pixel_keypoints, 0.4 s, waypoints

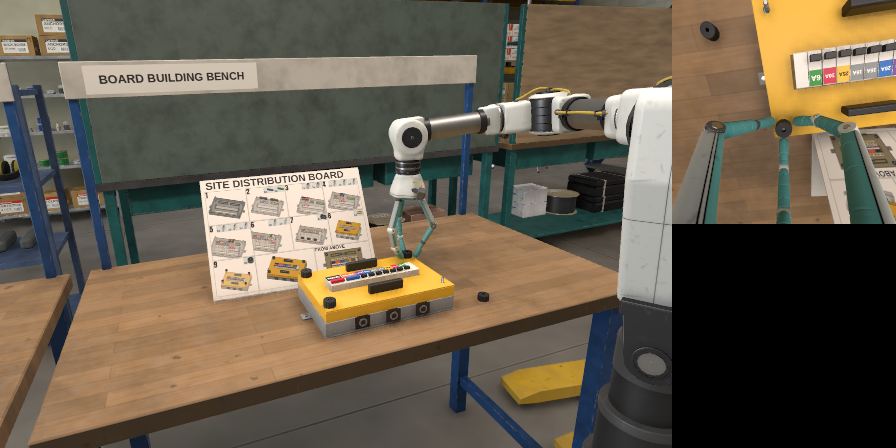R 179 71 1137, 3 95 30, -96 -6 28, 32, tips 0 -22 199, 19 11 199, -20 11 199. Base. Camera 497, -3 -95 -30

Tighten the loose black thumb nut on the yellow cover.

R570472501577542501561539500t500504500i496498500m504498500 B500500500
